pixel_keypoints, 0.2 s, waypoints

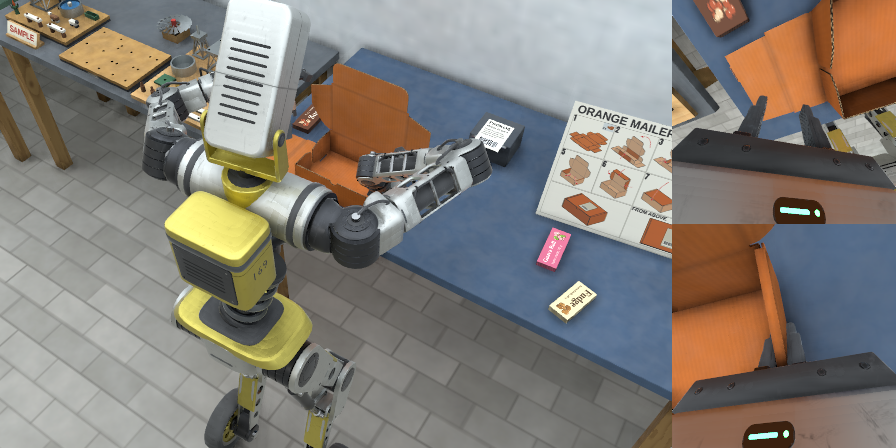R 144 -80 1741, 30 23 93, 83 42 -37, 9. L -140 -259 1798, 5 69 72, 38 65 -65, 46. Base. Camera 1285, -1 -66 -75

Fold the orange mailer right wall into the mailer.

R543436502550453501558458503 L437298507449361508436345505 B500500500
